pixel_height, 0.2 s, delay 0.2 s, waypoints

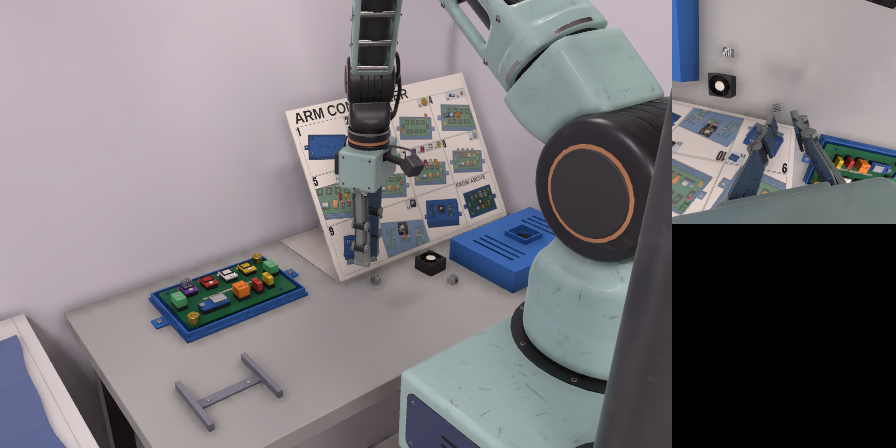R 44 526 956, 0 100 1, -42 1 -91, 27. Base. Camera 598, -1 45 89, 100 1 0

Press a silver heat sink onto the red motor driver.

R376256050500507500500 B500500500
